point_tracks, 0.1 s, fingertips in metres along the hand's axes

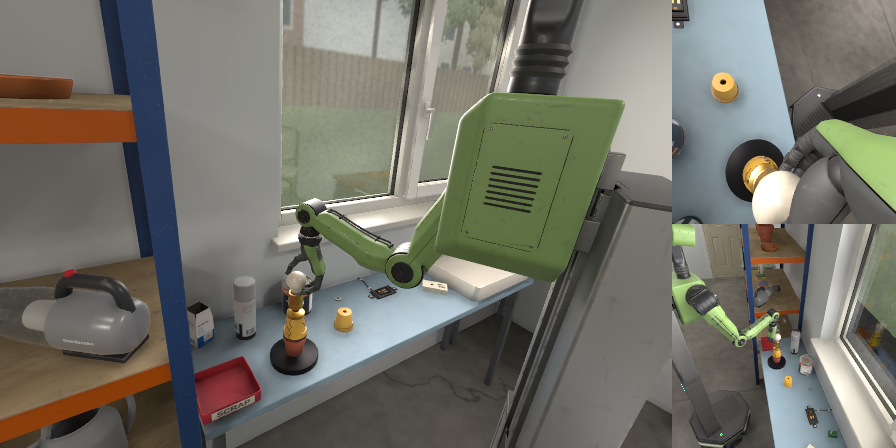R -112 164 989, -65 66 39, 73 67 8, 54, tips 15 12 124, 21 81 125, 4 81 125, -12 82 122. Base. Camera 812, 7 -93 -36
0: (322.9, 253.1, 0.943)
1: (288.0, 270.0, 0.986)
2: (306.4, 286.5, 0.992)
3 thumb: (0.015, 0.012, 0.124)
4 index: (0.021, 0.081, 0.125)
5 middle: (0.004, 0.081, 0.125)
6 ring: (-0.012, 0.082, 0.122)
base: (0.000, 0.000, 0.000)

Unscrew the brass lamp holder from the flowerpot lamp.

0: (323.3, 250.1, 0.960)
1: (289.4, 272.7, 0.981)
2: (305.0, 283.5, 0.998)
3 thumb: (0.015, 0.013, 0.124)
5 middle: (0.004, 0.078, 0.125)
6 ring: (-0.012, 0.076, 0.122)
